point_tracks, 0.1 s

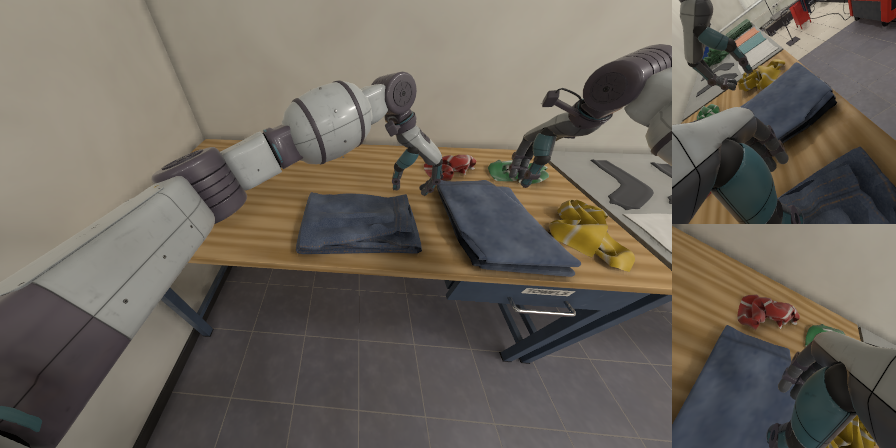R 508 -132 611, -6 83 55, 28 -51 81, 45, tips 21 25 153, 29 91 155, 6 91 154. L 219 -109 651, -9 70 71, -99 -13 0, 60, tips 21 -18 153, 30 -98 154, 6 -98 154. Base. Head 5 45. Camera 1325, 0 -71 -71
0: (547.0, 127.7, 0.545)
1: (526.1, 178.9, 0.585)
2: (516.8, 170.7, 0.638)
3: (0.021, 0.025, 0.153)
4: (0.029, 0.091, 0.155)
5: (0.006, 0.091, 0.154)
10: (425.9, 146.6, 0.566)
11: (396.6, 183.8, 0.651)
12: (423.9, 187.3, 0.651)
13: (0.021, -0.018, 0.153)
14: (0.030, -0.098, 0.154)
15: (0.006, -0.098, 0.154)
base: (0.000, 0.000, 0.000)
head: (0.087, 0.785)

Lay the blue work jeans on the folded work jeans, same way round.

0: (546.9, 127.7, 0.545)
1: (526.2, 178.9, 0.585)
2: (516.8, 170.7, 0.638)
10: (414.0, 146.0, 0.568)
11: (387.9, 183.9, 0.653)
12: (415.7, 186.4, 0.651)
13: (0.021, -0.017, 0.153)
15: (0.006, -0.099, 0.154)
